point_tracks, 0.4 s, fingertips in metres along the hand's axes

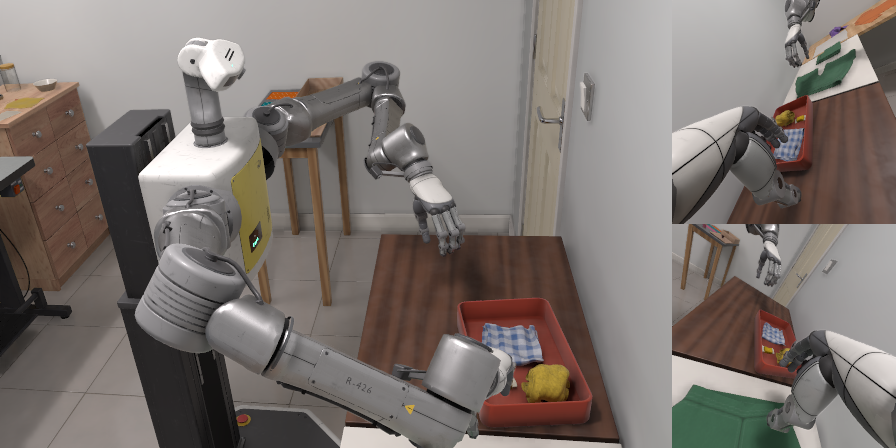R 217 277 990, 14 80 58, 46 -57 68, 69, tips 12 8 134, 25 93 136, 7 93 135, -11 94 131. L 217 42 1424, 15 93 33, -42 -24 88, 69, tips 12 -8 134, 25 -93 135, 7 -94 135, -12 -94 131. Base. Camera 1681, -8 -88 -47
0: (476.7, 350.8, 0.921)
1: (468.7, 428.2, 0.960)
2: (486.7, 383.7, 1.021)
3 thumb: (0.012, 0.008, 0.134)
4 index: (0.025, 0.093, 0.136)
5 middle: (0.007, 0.093, 0.135)
6 ring: (-0.011, 0.094, 0.131)
10: (428.5, 190.1, 1.384)
11: (423.4, 236.8, 1.463)
12: (445.8, 247.7, 1.385)
13 thumb: (0.012, -0.008, 0.134)
14 index: (0.025, -0.093, 0.135)
15 middle: (0.007, -0.094, 0.135)
16 ring: (-0.012, -0.094, 0.131)
base: (0.000, 0.000, 0.000)

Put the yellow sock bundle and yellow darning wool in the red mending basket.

done
